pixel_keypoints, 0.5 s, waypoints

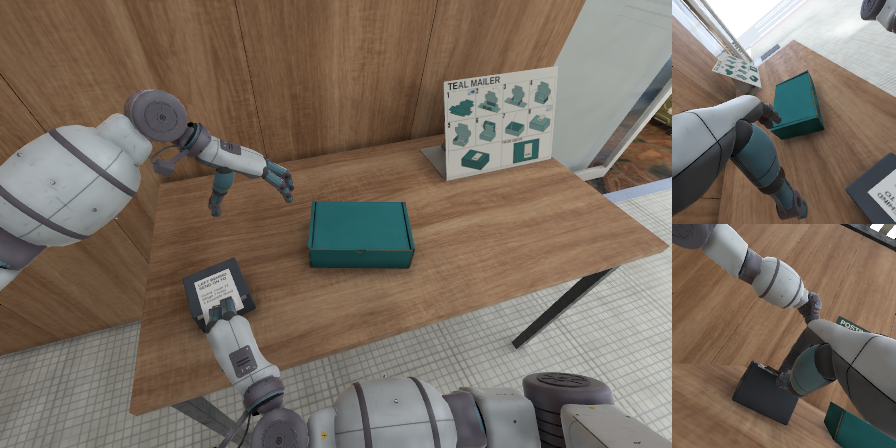R -221 182 604, -42 -20 88, -25 -91 -32, 0, tips 22 52 152, 25 69 155, 8 54 89. L -187 -47 687, 0 67 75, -95 24 -21, 119, tips 22 22 147, 30 -138 149, 6 -138 150. Base. Head 2 48. Camera 1450, 0 -67 -74

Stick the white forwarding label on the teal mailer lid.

R391683423387638439381621435t502513495i503484494m500500493 L405403500t500500500i500500500m500500499 B500500500
